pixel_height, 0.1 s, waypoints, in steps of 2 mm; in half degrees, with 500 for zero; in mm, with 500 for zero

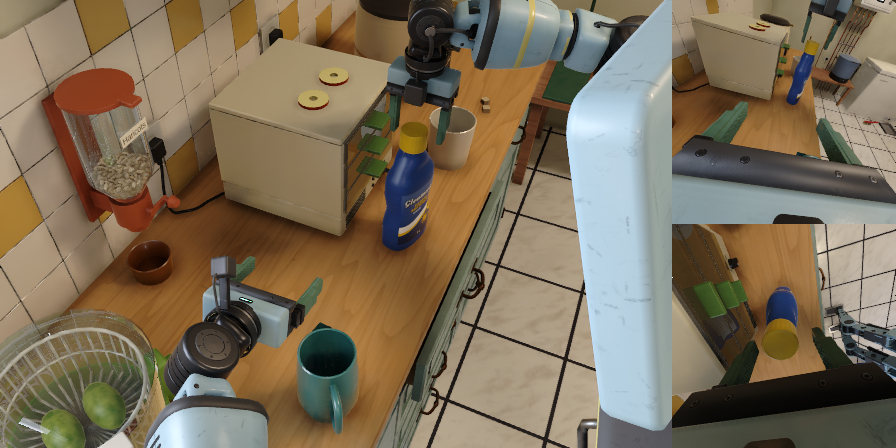R 139 657 891, -1 100 0, 89 1 -45, 75. L -82 681 575, 37 31 88, 92 0 -38, 96. Camera 1784, 0 71 71, 100 1 0

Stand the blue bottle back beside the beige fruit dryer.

R434120583 L281276552501500500500
